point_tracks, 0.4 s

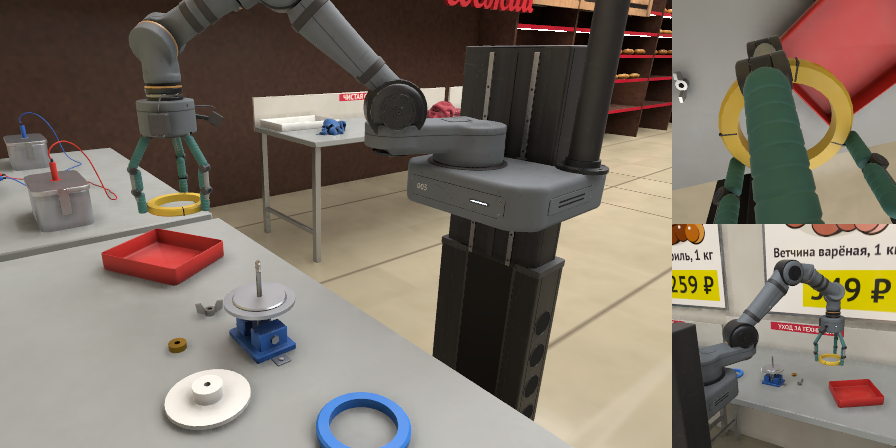R -308 -38 918, 1 94 34, -92 -13 38, 116. Base. Camera 444, 1 -94 -34
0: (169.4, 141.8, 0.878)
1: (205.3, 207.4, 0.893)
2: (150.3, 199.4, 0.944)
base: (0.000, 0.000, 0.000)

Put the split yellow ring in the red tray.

0: (154.6, 153.5, 0.954)
1: (186.7, 214.1, 0.969)
2: (137.8, 205.9, 1.019)
